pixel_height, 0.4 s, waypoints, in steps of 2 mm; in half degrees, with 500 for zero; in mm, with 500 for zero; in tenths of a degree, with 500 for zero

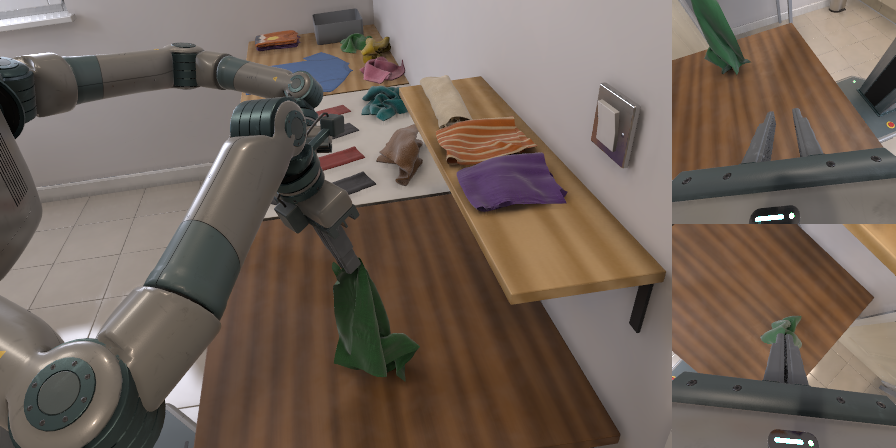R -38 500 632, 27 94 21, 63 -1 -78, 2. L -148 612 990, -11 68 -72, -99 0 15, 30. Base. Camera 1528, -6 56 82, 99 11 0

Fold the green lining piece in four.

R330218539498484503498 L307210456483487500500 B500500500
